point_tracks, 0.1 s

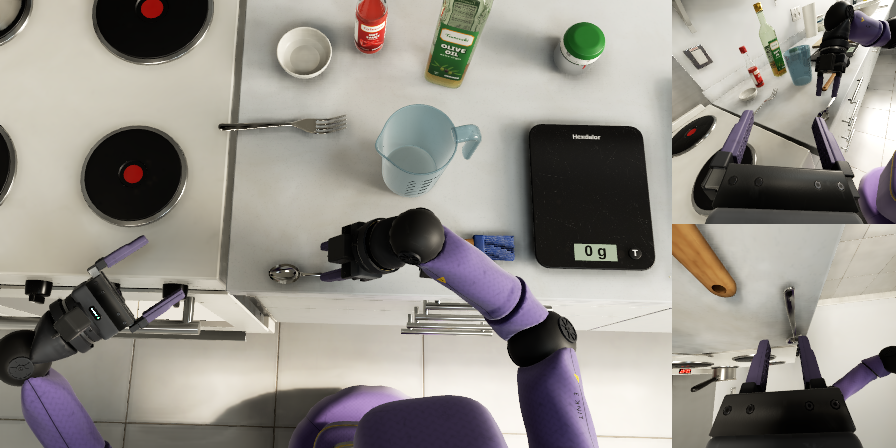R -8 52 893, -58 21 79, -1 97 -26, 32. L -218 57 784, 81 -55 21, 51 83 21, 68. Camera 915, 0 -26 -97
0: (384.2, 244.2, 0.799)
1: (329.1, 242.0, 0.900)
2: (328.8, 278.9, 0.887)
10: (66.8, 327.5, 0.758)
11: (176.0, 299.2, 0.793)
12: (134.7, 239.8, 0.775)

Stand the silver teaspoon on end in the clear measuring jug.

0: (388.2, 246.9, 0.799)
1: (332.7, 244.5, 0.901)
2: (332.5, 281.4, 0.887)
10: (67.0, 327.5, 0.758)
11: (176.1, 299.2, 0.793)
12: (134.9, 239.8, 0.775)
